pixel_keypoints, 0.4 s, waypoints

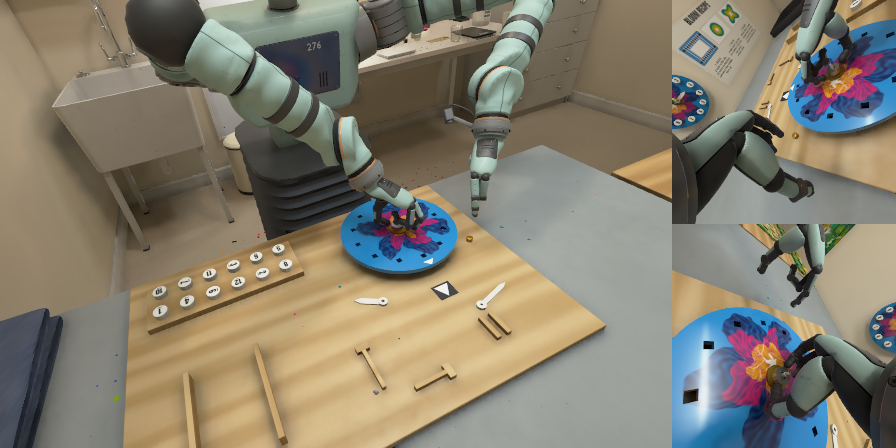R 118 9 678, 10 78 62, 91 18 -38, 18, tips 14 18 91, 14 60 92, 5 37 60. L 266 -49 679, 11 78 62, 28 -62 73, 48, tips 13 2 103, 12 -80 105, 5 -37 62. Base. Camera 480, -10 -78 -62

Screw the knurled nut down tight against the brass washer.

R563424501555509483569499519t500500500i500500500m500500503 L646375500637447497637474504t500500500i500500500m500500500 B500500500
